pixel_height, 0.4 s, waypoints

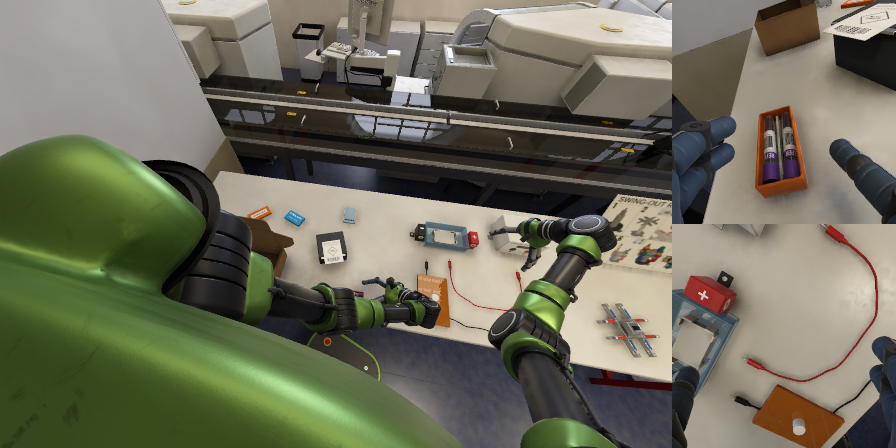R 610 720 336, 0 100 0, 45 0 -90, 126, tips 0 -75 146, 12 74 147, -12 74 147. L 104 875 229, -92 36 15, 28 37 89, 72, tips 0 44 146, 12 -44 147, -12 -46 147. Base. Camera 931, 0 85 52, 100 0 0

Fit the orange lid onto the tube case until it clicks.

R509248211 L367275112512469479518t500510500i500492499m500493499 B500500500
